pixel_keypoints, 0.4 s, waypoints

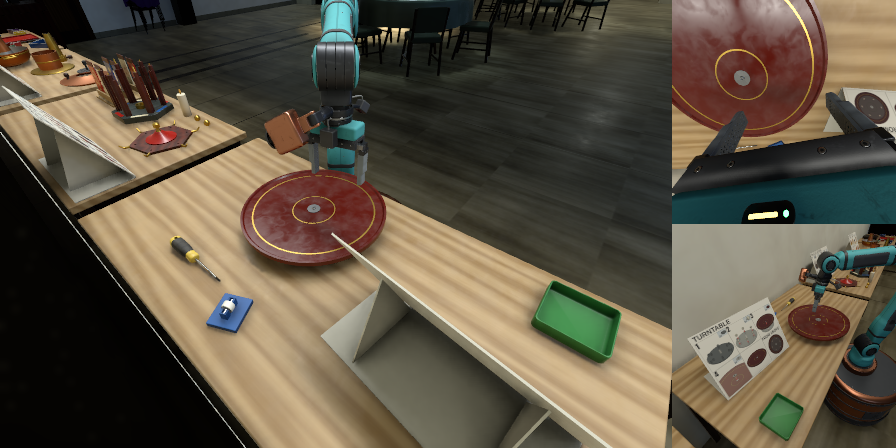R 3 -118 733, 1 81 59, 87 28 -41, 110. Base. Camera 603, -2 -74 -67

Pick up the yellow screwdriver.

R434367528431441497463438547
